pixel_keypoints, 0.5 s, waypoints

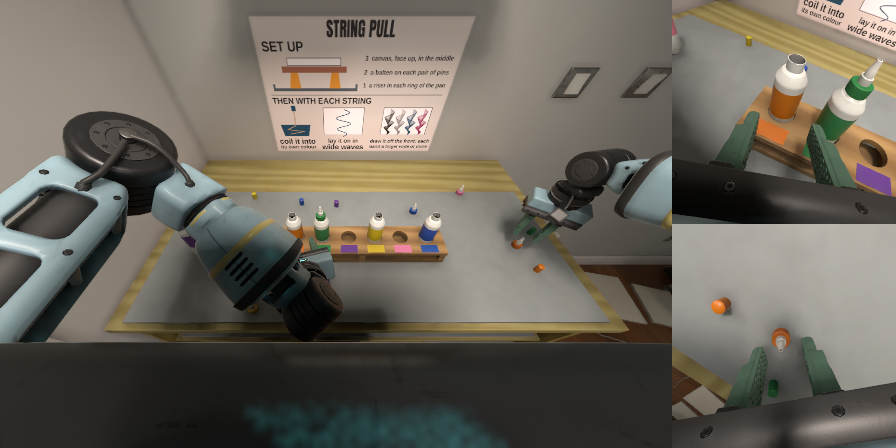R 510 24 596, -1 64 77, -84 -42 34, 36. L -87 52 526, -25 -37 90, 96 -21 19, 50. Base. Head 0 50. Camera 1406, 0 -64 -77

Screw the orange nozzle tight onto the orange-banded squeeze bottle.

R711485570691534561669520559 L464541611 B500500500
